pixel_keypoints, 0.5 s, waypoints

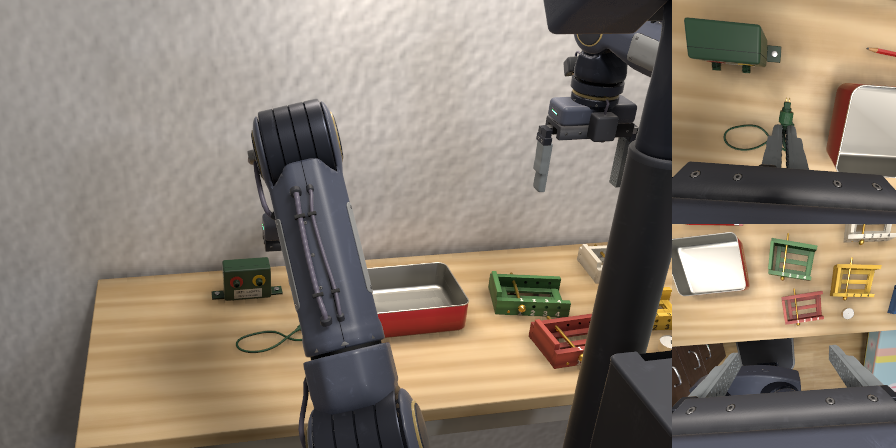R 353 -64 1145, -3 88 47, 98 -7 19, 110. L -65 92 1323, -4 85 52, 98 -6 18, 5. Base. Camera 798, 3 -88 -47

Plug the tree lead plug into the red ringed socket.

R755316500699437500780429500 L428511502434599502422601502 B500500500
